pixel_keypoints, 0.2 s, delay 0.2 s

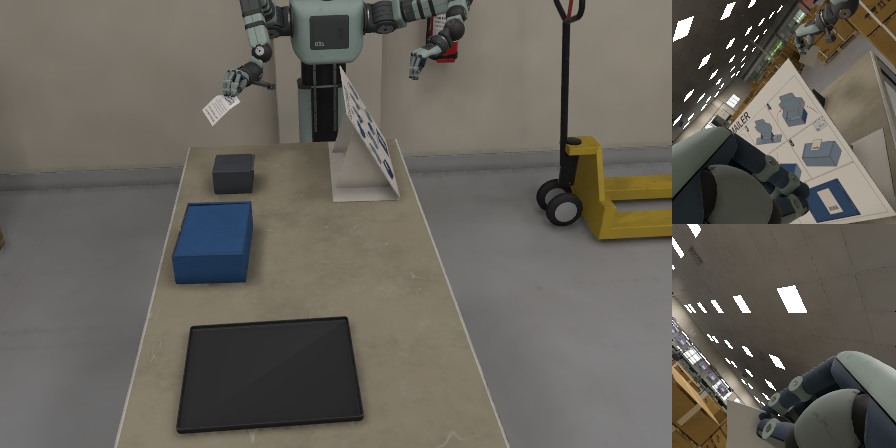R -315 -394 2189, -23 85 -47, -13 -51 -85, 0, tips 13 33 104, 19 42 105, 3 42 103, -10 38 102. L 252 -484 2346, -30 91 29, 76 4 65, 0, tips 11 -35 104, 18 -41 105, 3 -41 105, -10 -42 102. Base. Camera 975, -1 -86 -50

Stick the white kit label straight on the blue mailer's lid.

R406261502395308501394302501t500511496i498492496m500499499r500499499 L586221501576277501572275501t501496499i500499500m500500500r500500500 B480432554
